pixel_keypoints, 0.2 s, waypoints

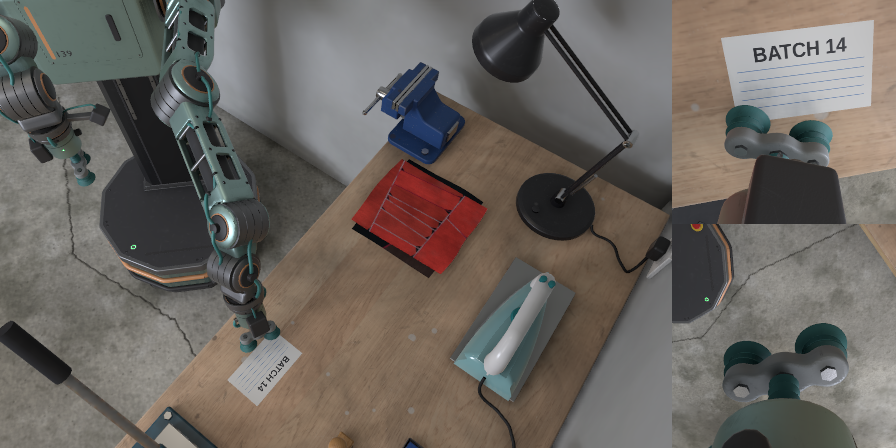R -456 -98 1005, 9 53 84, 41 75 -52, 40. L -141 215 1037, 14 76 64, -86 41 -30, 40. Camera 1047, 1 -50 -86

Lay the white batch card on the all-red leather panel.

R215350500 L406609501408684501437663501
